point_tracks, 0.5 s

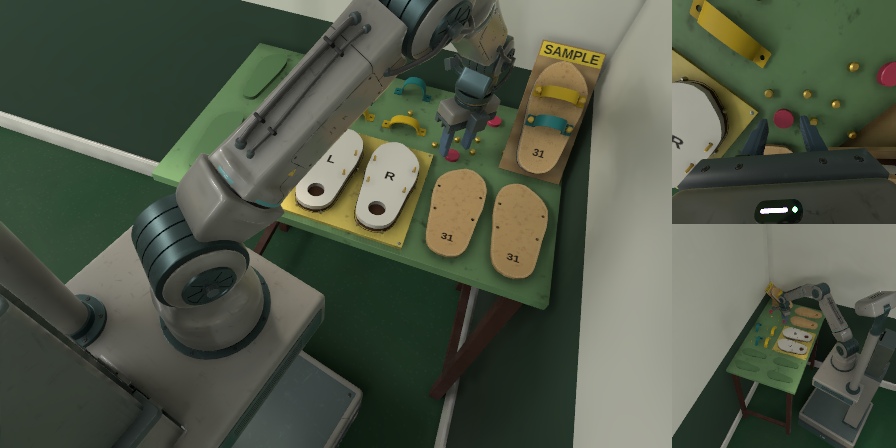R 252 -164 943, -3 58 81, 91 -32 26, 45. Base. Camera 700, 3 -58 -82
0: (469.9, 99.5, 0.846)
1: (441.2, 149.5, 0.935)
2: (467.0, 140.9, 0.952)
base: (0.000, 0.000, 0.000)

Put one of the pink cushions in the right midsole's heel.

0: (467.8, 106.1, 0.859)
1: (439.5, 154.8, 0.948)
2: (465.1, 146.2, 0.965)
